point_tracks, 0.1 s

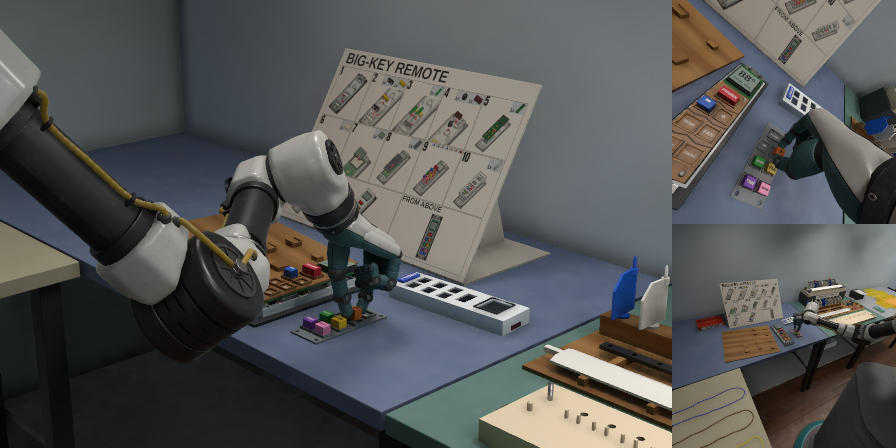R 25 104 1437, -6 96 26, 75 -13 64, 3, tips 15 34 124, 16 58 126, 6 44 71, -10 41 63, -21 39 57. Base. Camera 582, -1 -95 -32
0: (360.2, 213.7, 1.405)
1: (347.8, 305.6, 1.429)
2: (360.8, 302.4, 1.444)
3: (0.015, 0.034, 0.124)
4: (0.016, 0.058, 0.126)
5: (0.006, 0.044, 0.071)
6: (-0.010, 0.041, 0.063)
7: (-0.021, 0.039, 0.057)
base: (0.000, 0.000, 0.000)

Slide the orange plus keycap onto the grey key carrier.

0: (361.2, 214.9, 1.407)
1: (349.4, 306.6, 1.431)
2: (360.8, 303.8, 1.444)
3: (0.016, 0.037, 0.123)
4: (0.016, 0.056, 0.125)
5: (0.006, 0.044, 0.070)
6: (-0.010, 0.041, 0.062)
7: (-0.021, 0.039, 0.058)
